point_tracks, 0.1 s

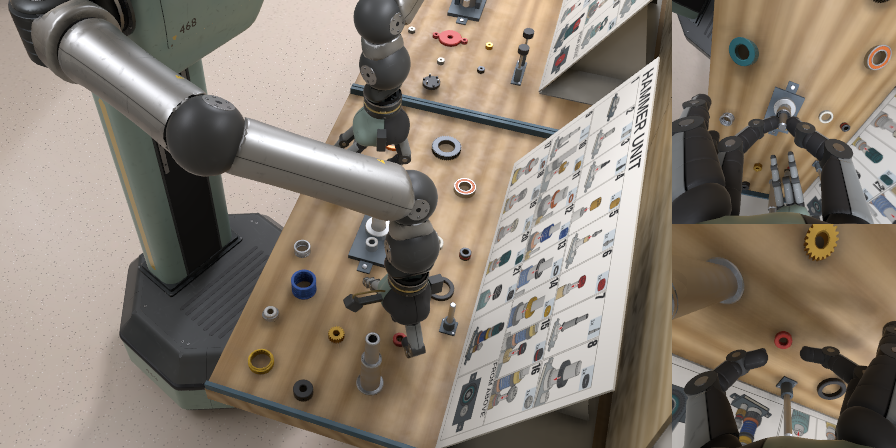R 106 176 1290, 0 62 78, -31 -75 59, 33, tips 0 -26 129, 23 103 129, 0 25 131, -23 103 129. L 74 -93 1367, 0 63 78, 100 3 -3, 6, tips 0 11 145, 23 -85 142, 0 -12 146, -23 -85 142. Camera 1945, 0 -62 -78
0: (405.3, 289.9, 1.196)
1: (406.0, 344.5, 1.274)
2: (394.4, 317.5, 1.306)
3: (0.000, -0.026, 0.129)
4: (0.023, 0.103, 0.129)
5: (0.000, 0.025, 0.131)
6: (-0.023, 0.103, 0.129)
10: (380.7, 118.3, 1.273)
11: (385.2, 169.3, 1.367)
12: (370.3, 168.9, 1.367)
13: (0.000, 0.011, 0.145)
14: (0.023, -0.085, 0.142)
15: (0.000, -0.012, 0.146)
16: (-0.023, -0.085, 0.142)

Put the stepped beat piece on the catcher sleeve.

0: (405.1, 290.0, 1.195)
1: (405.7, 344.6, 1.274)
2: (394.2, 317.8, 1.305)
4: (0.023, 0.102, 0.129)
5: (0.000, 0.025, 0.130)
6: (-0.023, 0.102, 0.129)
10: (382.7, 126.7, 1.250)
11: (385.5, 178.0, 1.343)
12: (373.7, 177.7, 1.344)
13: (0.000, 0.002, 0.141)
14: (0.023, -0.081, 0.144)
15: (0.000, 0.002, 0.140)
16: (-0.023, -0.081, 0.144)
